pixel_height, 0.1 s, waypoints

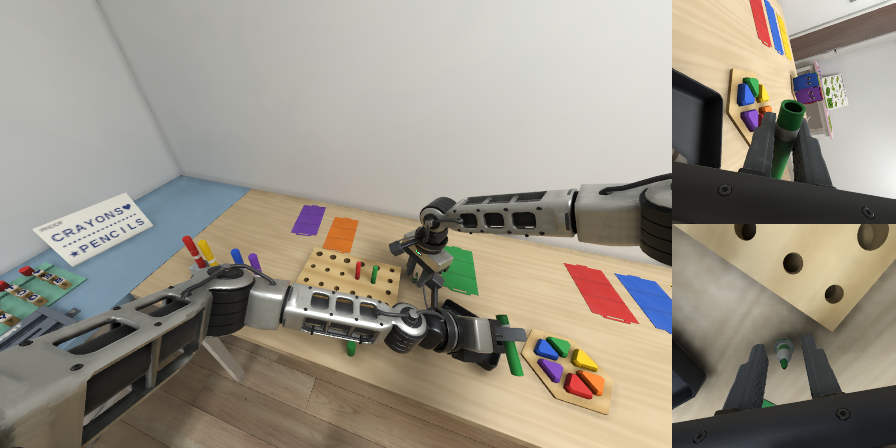R 212 492 365, -1 100 0, -48 0 88, 32. L 314 410 181, 98 21 4, 20 -83 -51, 17. Base. Head 5 40. Camera 516, 0 64 76, 100 0 0

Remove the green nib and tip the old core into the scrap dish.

R416272039500500499500 L509332106445488498483 B500500500 E500498
